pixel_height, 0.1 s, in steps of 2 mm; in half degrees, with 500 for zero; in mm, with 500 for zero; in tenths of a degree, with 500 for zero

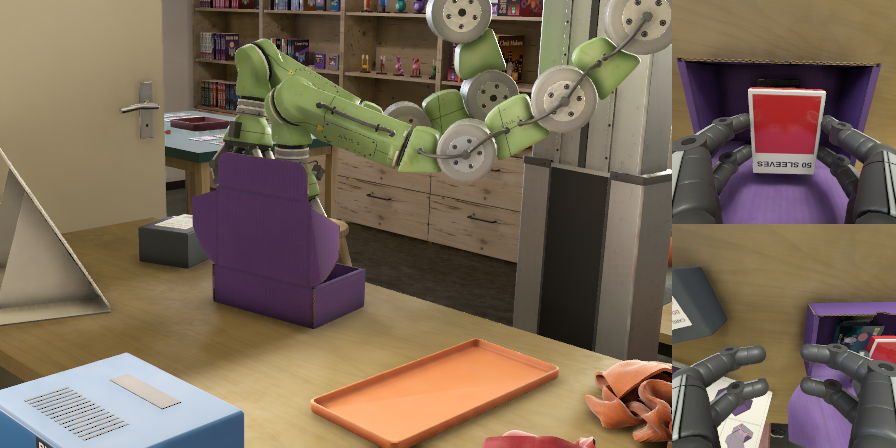R -174 351 1665, -12 98 -17, 82 0 -57, 30, tips 18 -23 130, 18 23 130, -18 23 131, -18 -23 130. L -70 412 1511, 0 100 0, 81 0 -58, 67, tips 18 43 147, 18 -40 146, -18 -40 146, -18 42 146. Base. Camera 1283, 1 24 97, 100 -2 0

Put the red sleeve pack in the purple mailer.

R240193466i500500500m500500500r500499500 L288259422500500500485t500491499i500517498m500517498r500481498 B500500500
